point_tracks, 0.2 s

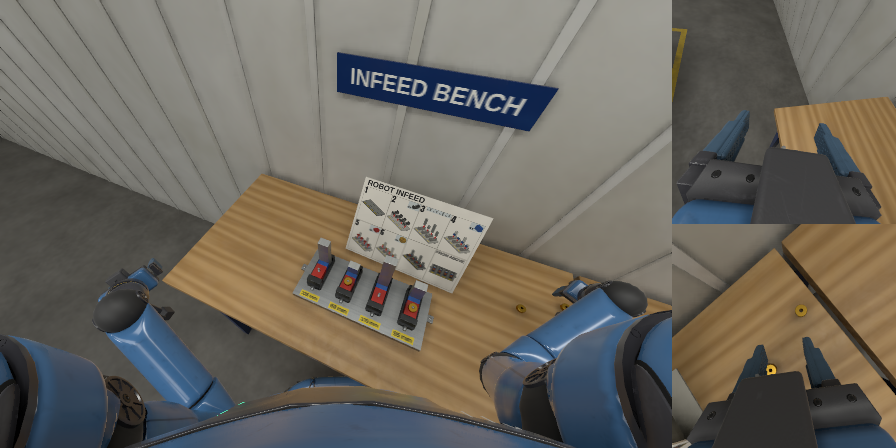R 701 230 739, 34 29 89, 61 65 -45, 52. L -517 137 632, -56 -9 82, 68 -61 40, 94. Base. Camera 851, 0 -61 -79
0: (591.3, 298.5, 0.632)
1: (555.6, 290.1, 0.755)
2: (580.4, 308.9, 0.723)
10: (128.3, 291.2, 0.534)
11: (155.9, 261.4, 0.655)
12: (111.1, 292.3, 0.609)
base: (0.000, 0.000, 0.000)

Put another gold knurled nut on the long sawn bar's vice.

0: (598.0, 304.1, 0.654)
1: (564.2, 294.9, 0.776)
2: (589.3, 313.2, 0.742)
10: (128.4, 291.1, 0.534)
11: (156.0, 261.4, 0.655)
12: (111.2, 292.3, 0.609)
